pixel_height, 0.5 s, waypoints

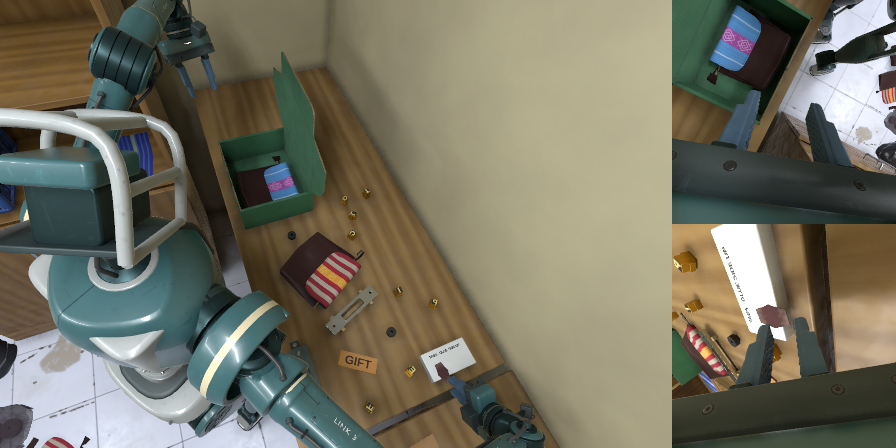R 367 916 124, -24 79 57, 31 62 -72, 22. L -284 611 767, 26 90 -34, -80 0 -61, 46. Base. Camera 965, 7 85 53, 100 -8 0

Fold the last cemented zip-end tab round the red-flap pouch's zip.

R450378030499494500500 L202087355 B500500500
